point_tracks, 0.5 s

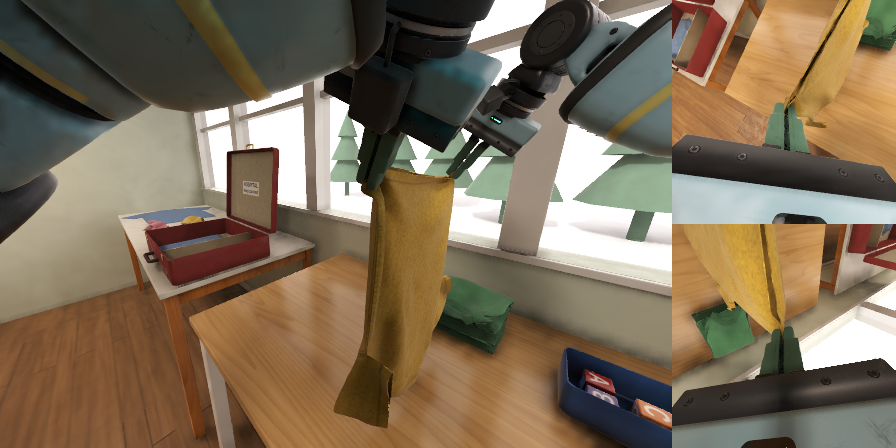R 236 -105 441, -27 62 73, -69 -66 30, 3. L 39 -55 247, -11 55 83, 79 56 -27, 3. Base. Head -3 15. Camera 473, 0 -97 -26
0: (505.6, 108.5, 0.353)
1: (459.9, 172.8, 0.437)
2: (450.1, 166.0, 0.444)
10: (413.5, 39.5, 0.148)
11: (378.6, 178.4, 0.244)
12: (361.6, 168.1, 0.250)
base: (0.000, 0.000, 0.000)
head: (-0.051, 0.261)

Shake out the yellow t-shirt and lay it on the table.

0: (502.7, 113.8, 0.355)
1: (457.4, 176.3, 0.441)
2: (447.6, 169.3, 0.448)
10: (406.3, 52.1, 0.153)
11: (374.1, 183.4, 0.249)
12: (359.4, 174.5, 0.254)
